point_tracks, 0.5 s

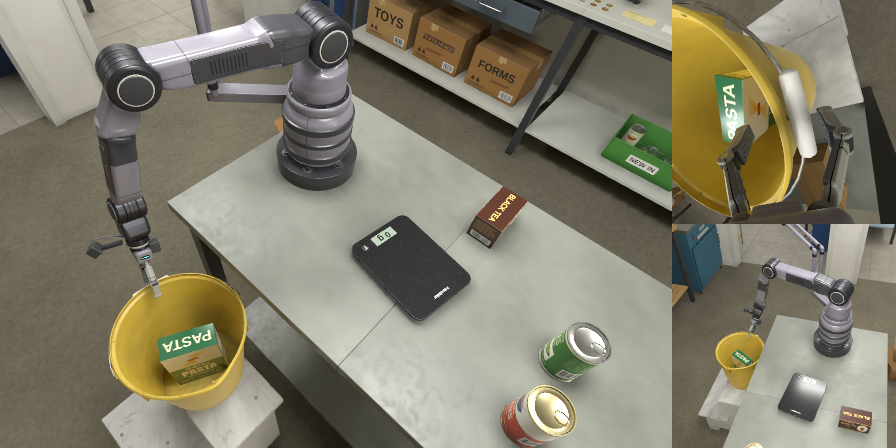R -419 138 926, 3 87 49, -62 -37 70, 62. Camera 1609, 6 -60 -80
0: (136.6, 238.8, 0.867)
1: (156.4, 292.6, 0.897)
2: (145.5, 275.6, 0.954)

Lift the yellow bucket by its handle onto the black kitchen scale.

0: (139.9, 249.5, 0.871)
1: (159.3, 302.7, 0.902)
2: (148.0, 285.0, 0.959)
